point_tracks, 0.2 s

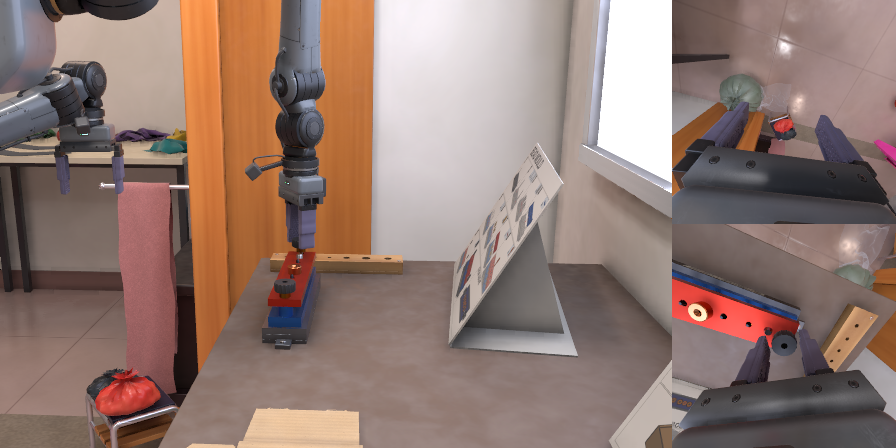R -66 27 1353, -1 97 25, -46 -22 86, 42. L -482 -73 1433, 0 97 25, -100 1 -5, 94. Base. Camera 466, 0 -97 -25
0: (299.3, 174.1, 1.324)
1: (306.8, 241.6, 1.327)
2: (292.8, 233.6, 1.380)
10: (86.1, 125.2, 1.403)
11: (61.8, 186.3, 1.430)
12: (120.5, 185.7, 1.436)
base: (0.000, 0.000, 0.000)

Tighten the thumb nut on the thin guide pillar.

0: (299.7, 174.2, 1.323)
1: (302.4, 238.9, 1.344)
2: (297.1, 236.0, 1.363)
10: (86.1, 125.0, 1.403)
11: (61.9, 186.1, 1.430)
12: (120.5, 185.6, 1.436)
